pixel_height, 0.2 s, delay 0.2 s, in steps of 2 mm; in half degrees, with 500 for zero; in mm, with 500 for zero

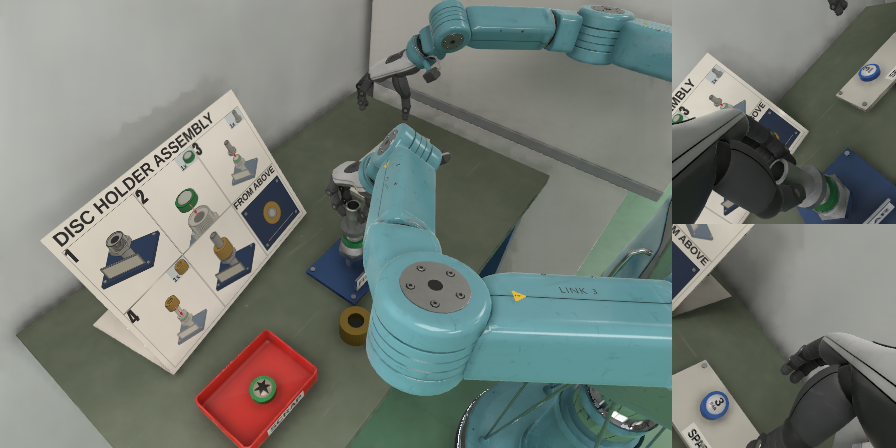R 101 594 859, 0 100 0, -91 0 42, 80, tips 15 0 125, 21 94 125, 4 94 125. L 31 602 564, 1 100 0, 70 -1 -71, 19, tips 15 -31 124, 21 -65 125, 4 -65 125. Camera 1607, 0 75 66, 100 0 0

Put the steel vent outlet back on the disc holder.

R383108506500500500501t500500500i500500500m500501500 L355212501500500500485t502480493i499515495m500505498
